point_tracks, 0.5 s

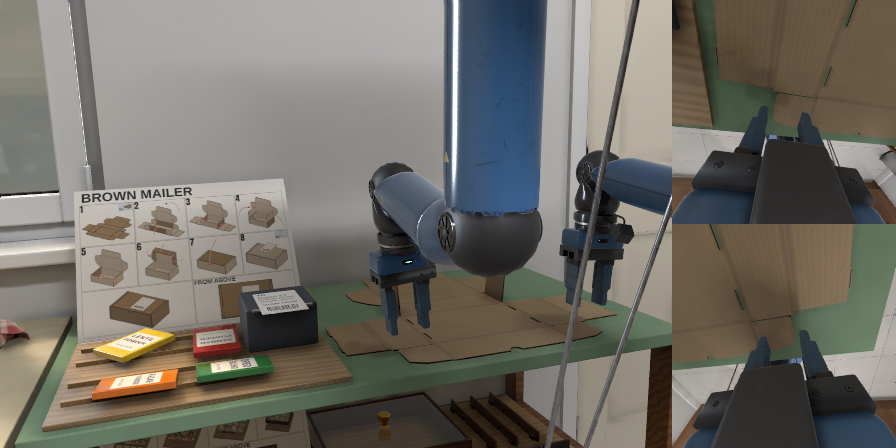R 445 131 1019, -4 99 15, 96 -1 28, 44. L 116 159 928, 12 97 20, 95 -17 25, 44. Base. Camera 376, -4 -98 -17
0: (592.5, 230.2, 1.000)
1: (570.2, 297.5, 1.010)
2: (600.3, 295.9, 1.027)
10: (399.6, 250.0, 0.904)
11: (424.7, 317.2, 0.936)
12: (388.1, 325.5, 0.920)
base: (0.000, 0.000, 0.000)

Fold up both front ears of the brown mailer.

0: (594.7, 237.2, 0.994)
1: (572.5, 304.9, 1.003)
2: (602.7, 303.2, 1.021)
10: (401.5, 257.8, 0.899)
11: (426.9, 325.3, 0.930)
12: (390.1, 333.8, 0.914)
